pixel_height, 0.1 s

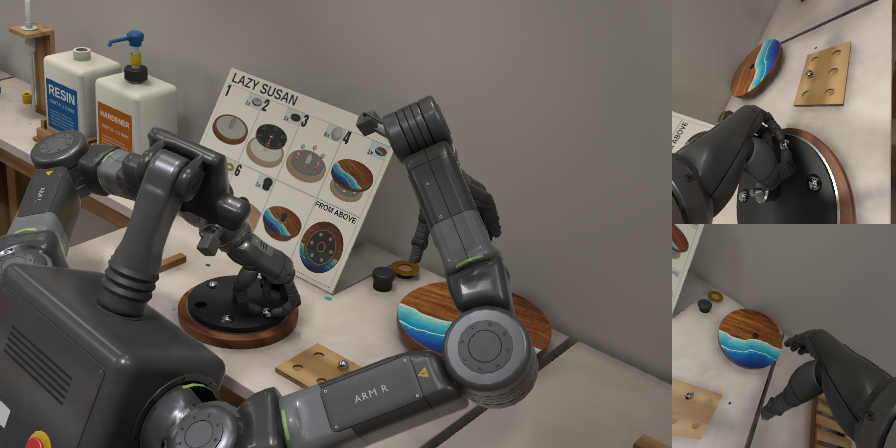R 199 645 1249, 0 100 0, 73 0 69, 96, tips 15 -12 123, 21 106 124, 4 106 125, -13 107 122, -28 104 102. L -47 863 1378, 0 100 0, -100 0 0, 6, tips 18 -32 107, 18 -60 109, 7 -45 63, -10 -42 56, -22 -42 51. Camera 890, 3 45 89, 100 -7 0

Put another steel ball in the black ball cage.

R444242245500500500500 L267310038500501500503t500503499i500499500m500500500r499500501l501501501
